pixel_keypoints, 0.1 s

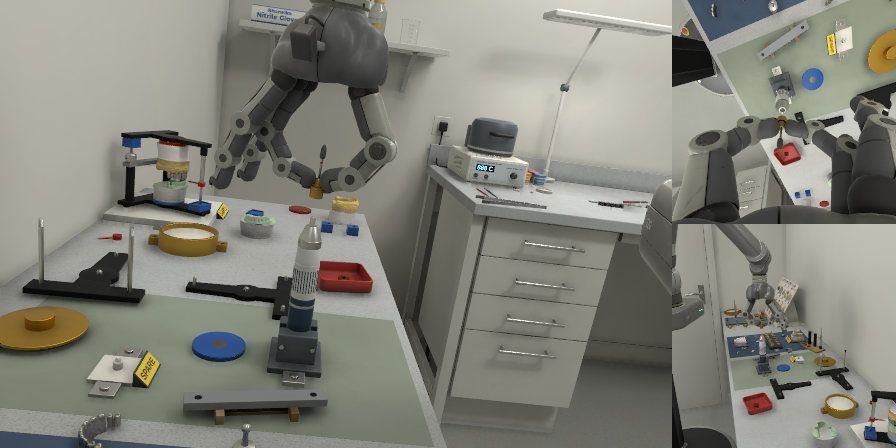R -22 -41 577, -15 95 26, -94 -22 28, 5, tips 0 -18 159, 30 95 176, 0 11 161, -30 95 176. Camera 1181, 13 -96 -26

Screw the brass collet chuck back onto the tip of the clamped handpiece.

R489286510485461508468456506t500507496m500488494r500501500
